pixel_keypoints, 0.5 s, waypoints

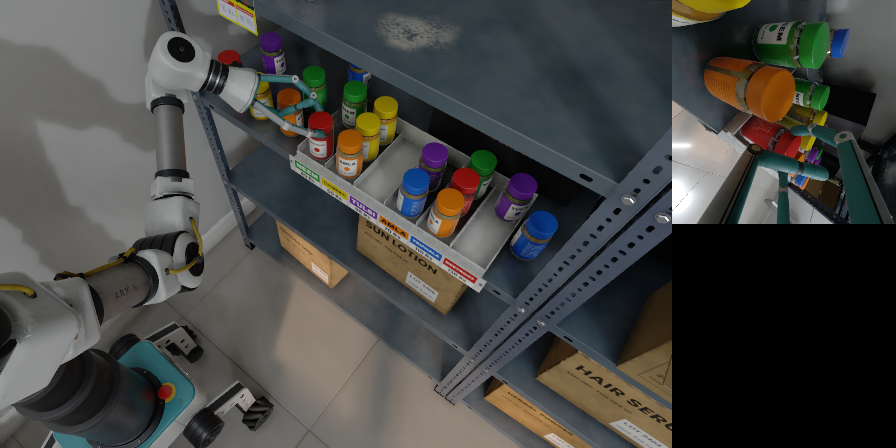R -44 -218 944, 83 24 51, 56 -24 -79, 65, tips 0 54 154, 16 9 200, -40 22 200. Base. Camera 1573, 0 -52 -85

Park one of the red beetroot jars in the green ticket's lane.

R427311500466358507491328493t500500500i510506500m484509500 B500500500
